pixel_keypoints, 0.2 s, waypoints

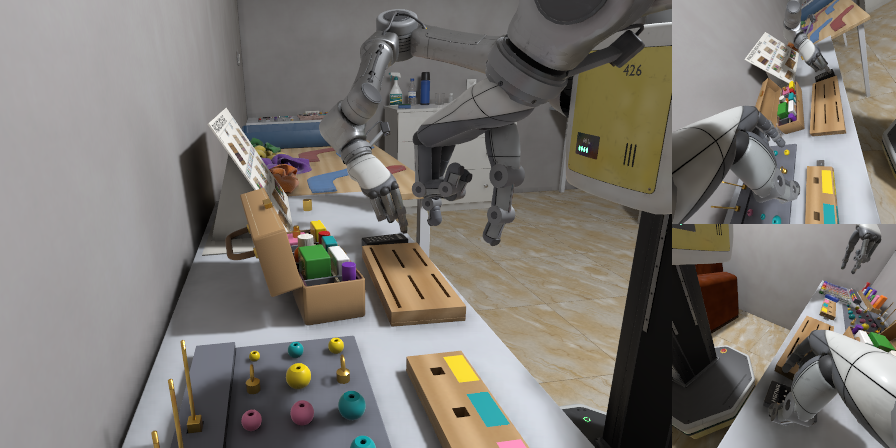R 125 -6 973, 37 86 37, 22 30 -93, 33, tips 13 16 134, 16 85 135, 6 47 80, -11 43 71. L 131 -4 488, 3 95 31, 62 23 -75, 38, tips 13 -14 134, 16 -88 136, 7 -47 80, -11 -44 71. Base. Camera 354, -3 -95 -31

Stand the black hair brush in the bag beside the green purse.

R541417500556491498564501504t500501500i500500500m500500500 L632314500647502504605484497t500501500i500500500m500500500r500500500 B500500500
